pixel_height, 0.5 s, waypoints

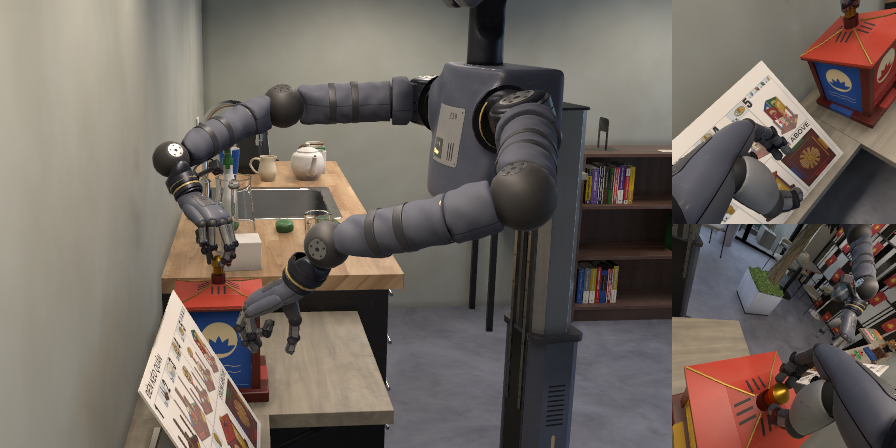R -228 467 1639, 5 100 -6, 75 -8 -66, 27, tips 15 27 124, 24 68 125, 6 69 124, -10 40 65, -22 39 59. L -99 532 1352, 3 99 13, 97 0 -26, 44, tips 15 -17 124, 23 -76 126, 6 -77 126, -10 -40 66, -22 -39 59. Base. Camera 735, 0 23 97, 100 -1 0

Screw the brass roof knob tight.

R217258268501484500479t502519495i499490499m500490498r500500494l501501495 L272343203501500500499t500500500i500500500m500500500r500499499l500500500 B500500500
